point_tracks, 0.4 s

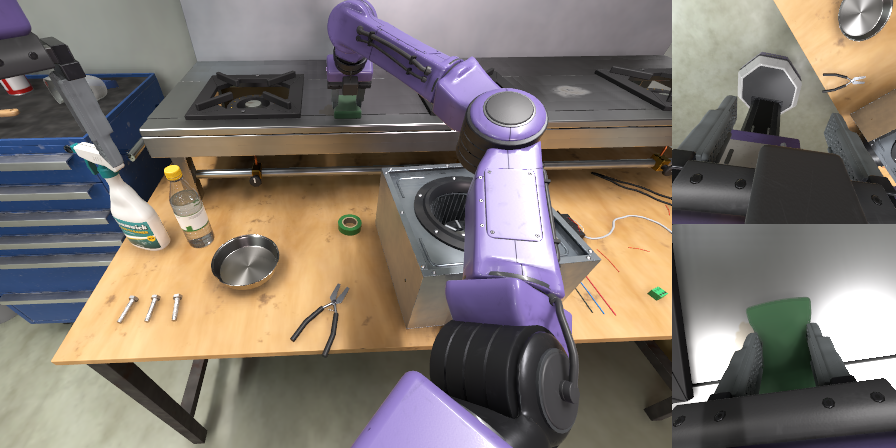R 26 -299 763, -2 27 96, 100 -3 3, 47. L -238 -40 249, 0 72 69, 68 -51 53, 94. Camera 585, 0 -72 -69
0: (348.9, 62.6, 0.647)
1: (332.0, 100.5, 0.762)
2: (359.5, 100.0, 0.764)
10: (-115.9, -15.1, 0.166)
11: (110.8, 145.9, 0.279)
12: (-61.6, 208.2, 0.219)

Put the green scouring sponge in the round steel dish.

0: (336.4, 64.4, 0.646)
1: (321.7, 102.4, 0.761)
2: (348.9, 101.8, 0.763)
10: (-114.0, -14.9, 0.166)
11: (111.3, 145.7, 0.280)
12: (-60.5, 207.7, 0.219)
